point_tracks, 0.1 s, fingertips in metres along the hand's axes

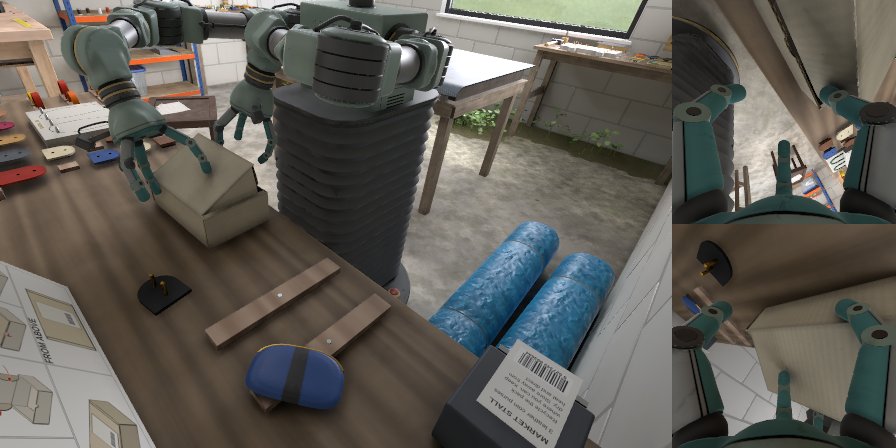R -312 -78 657, 38 88 29, 19 -38 91, 125, tips 0 -70 147, 62 33 147, -61 36 147. L -217 -176 797, -39 75 54, -64 20 -74, 93, tips 0 53 146, 48 -27 147, -48 -27 147. Base. Camera 1242, 6 -80 -59
0: (133.1, 119.3, 0.623)
1: (141.0, 192.9, 0.591)
2: (189.9, 171.8, 0.723)
3 thumb: (0.000, -0.070, 0.147)
4 index: (0.062, 0.033, 0.147)
5 middle: (-0.061, 0.036, 0.147)
10: (253.1, 95.5, 0.733)
11: (216.9, 146.3, 0.755)
12: (258.8, 144.6, 0.839)
13 thumb: (0.000, 0.053, 0.146)
14 index: (0.048, -0.027, 0.147)
15 middle: (-0.048, -0.027, 0.147)
base: (0.000, 0.000, 0.000)

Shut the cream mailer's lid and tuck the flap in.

0: (133.8, 121.0, 0.624)
1: (142.4, 194.5, 0.592)
2: (190.4, 173.1, 0.725)
4 index: (0.060, 0.038, 0.146)
10: (252.8, 96.9, 0.733)
11: (215.8, 147.9, 0.754)
12: (259.6, 145.6, 0.842)
13 thumb: (0.000, 0.060, 0.146)
14 index: (0.048, -0.028, 0.147)
15 middle: (-0.048, -0.028, 0.147)
